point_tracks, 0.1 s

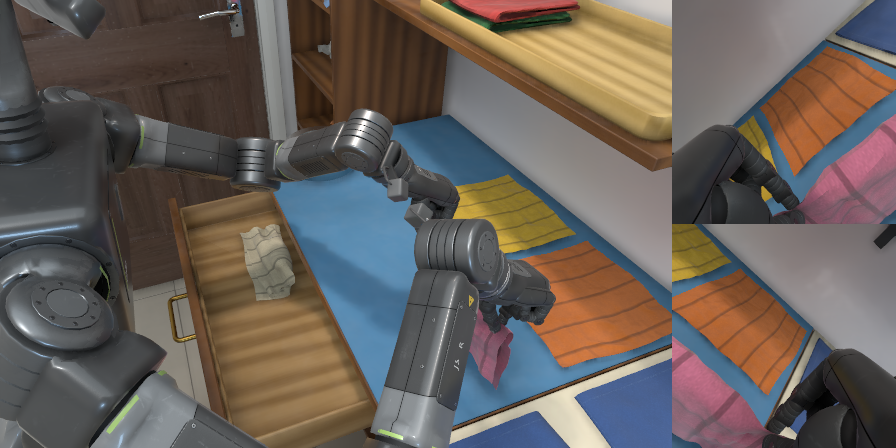R 232 134 733, 9 77 63, 88 -35 31, 0, tips 16 34 125, 18 48 125, 6 45 63, -10 43 56, -22 41 51. L 164 19 887, 10 78 61, -97 20 -11, 0, tips 16 -34 124, 17 -49 125, 7 -45 63, -11 -43 56, -22 -42 51. Base. Camera 1470, -3 -79 -61
0: (513.2, 256.3, 0.658)
1: (496.8, 322.6, 0.730)
2: (508.1, 316.7, 0.736)
3: (0.016, 0.034, 0.125)
4: (0.018, 0.048, 0.125)
5: (0.006, 0.045, 0.063)
6: (-0.010, 0.043, 0.056)
7: (-0.022, 0.041, 0.051)
10: (434.3, 174.5, 0.813)
11: (427.3, 235.8, 0.886)
12: (438.7, 233.3, 0.888)
13: (0.016, -0.034, 0.124)
14: (0.017, -0.049, 0.125)
15: (0.007, -0.045, 0.063)
16: (-0.011, -0.043, 0.056)
17: (-0.022, -0.042, 0.051)
base: (0.000, 0.000, 0.000)

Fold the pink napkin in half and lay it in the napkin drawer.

0: (514.5, 256.8, 0.659)
1: (498.0, 323.0, 0.731)
2: (509.3, 317.1, 0.738)
3: (0.016, 0.046, 0.121)
4: (0.019, 0.038, 0.120)
5: (0.006, 0.044, 0.064)
6: (-0.011, 0.043, 0.056)
7: (-0.021, 0.041, 0.051)
10: (435.5, 175.0, 0.814)
11: (428.4, 236.2, 0.887)
12: (439.7, 233.7, 0.889)
13: (0.016, -0.044, 0.122)
14: (0.018, -0.041, 0.122)
15: (0.007, -0.044, 0.063)
base: (-0.010, 0.001, 0.000)
